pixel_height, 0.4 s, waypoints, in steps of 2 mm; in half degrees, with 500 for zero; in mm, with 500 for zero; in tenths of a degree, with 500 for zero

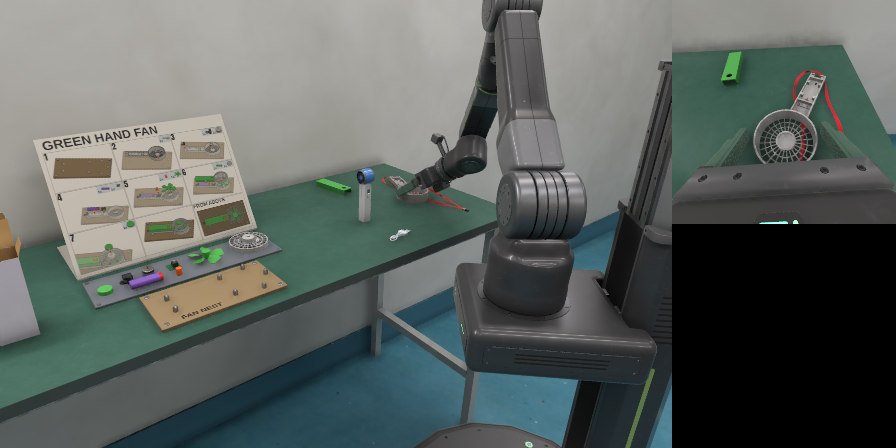R 224 502 1379, -54 60 59, 74 0 67, 102. Base. Camera 1335, 0 41 91, 100 0 0

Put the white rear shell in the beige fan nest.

R412188415499500500481 B500500500
